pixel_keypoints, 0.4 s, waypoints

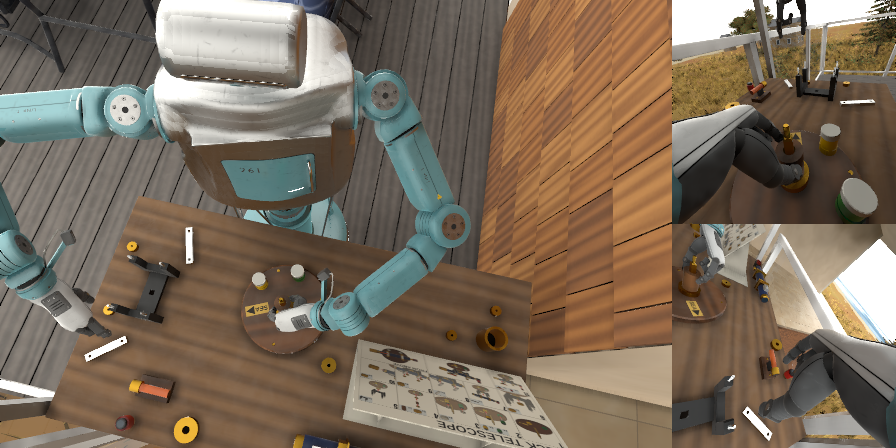R -497 193 872, -2 35 94, 58 77 -27, 46, tips 15 5 125, 15 89 125, 6 43 74. L -128 197 1024, -31 -15 94, 84 -50 20, 20, tips 15 -23 124, 15 -71 125, 6 -44 63. Base. Camera 1122, 2 -34 -94

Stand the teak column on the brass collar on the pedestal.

R229622500t500500500i500501500m500500500 L458645501455611502439626500t500501500i500499500m500500501 B500500500
